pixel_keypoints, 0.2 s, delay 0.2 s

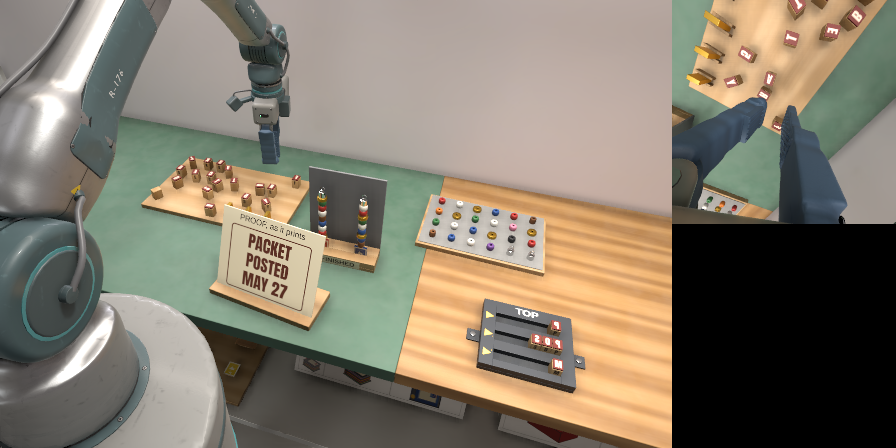R -145 -161 1082, -2 76 65, 3 -65 76, 23. Base. Camera 686, 2 -76 -65

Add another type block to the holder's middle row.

R397342520401419519404404518 B500500500
